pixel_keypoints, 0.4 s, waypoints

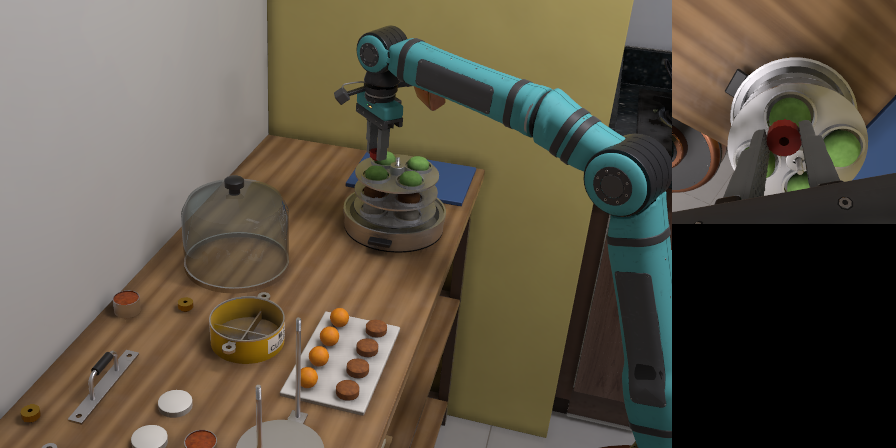R 87 -156 1885, -3 86 50, -50 -45 74, 29. Camera 1019, 3 -86 -50

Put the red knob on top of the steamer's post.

R565304516569386520554378513
